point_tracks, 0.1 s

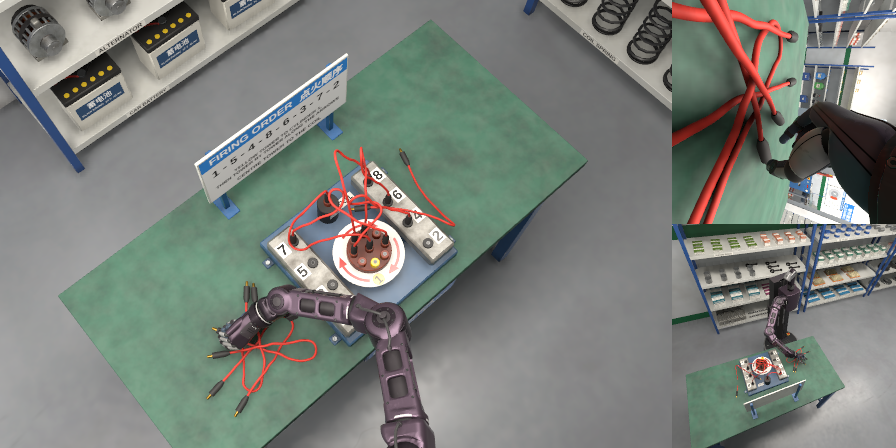R -265 263 1738, -68 1 73, -37 86 -35, 15, tips 13 20 104, 13 59 105, 5 37 62, -8 34 55, -18 33 51. Base. Camera 1744, 1 -38 -93
0: (254.9, 337.1, 1.650)
1: (228.3, 325.2, 1.744)
2: (222.2, 338.2, 1.732)
3: (0.013, 0.020, 0.104)
4: (0.013, 0.059, 0.105)
5: (0.005, 0.037, 0.062)
6: (-0.008, 0.034, 0.055)
7: (-0.018, 0.033, 0.051)
base: (0.000, 0.000, 0.000)

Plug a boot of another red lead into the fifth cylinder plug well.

0: (252.3, 337.1, 1.664)
1: (225.9, 326.1, 1.757)
2: (220.6, 337.4, 1.747)
3: (0.013, 0.025, 0.103)
4: (0.013, 0.055, 0.104)
5: (0.005, 0.036, 0.062)
6: (-0.009, 0.034, 0.055)
7: (-0.018, 0.033, 0.050)
